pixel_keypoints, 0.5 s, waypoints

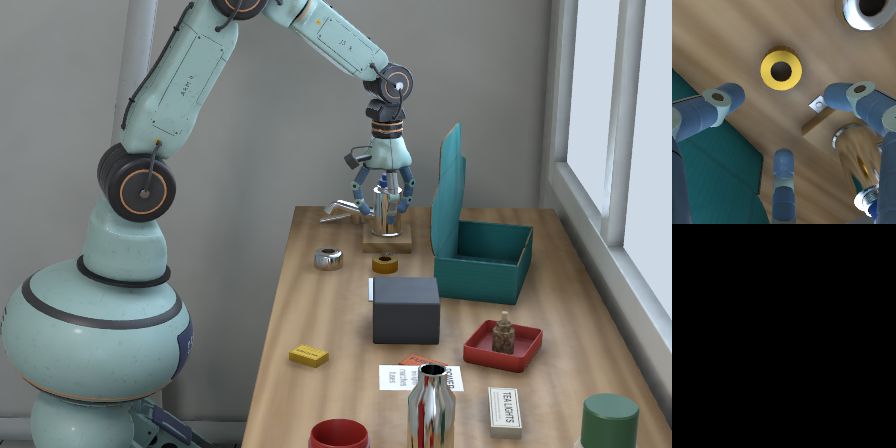R 97 -26 2063, 0 95 33, -18 -32 93, 65, tips 0 -41 147, 35 21 147, -35 20 147. Base. Camera 749, 0 -95 -32

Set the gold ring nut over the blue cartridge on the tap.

R548446509560543510537522508t500500500i500500500m500500500 B500500500
